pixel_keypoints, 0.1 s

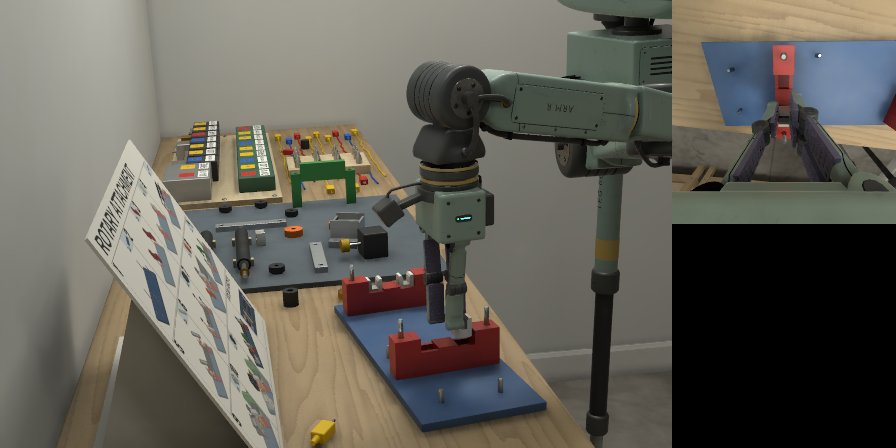R 129 98 1053, 4 96 29, -25 -27 93, 13. Base. Camera 483, -5 -96 -29

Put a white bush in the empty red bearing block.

R612481501618639504609625499
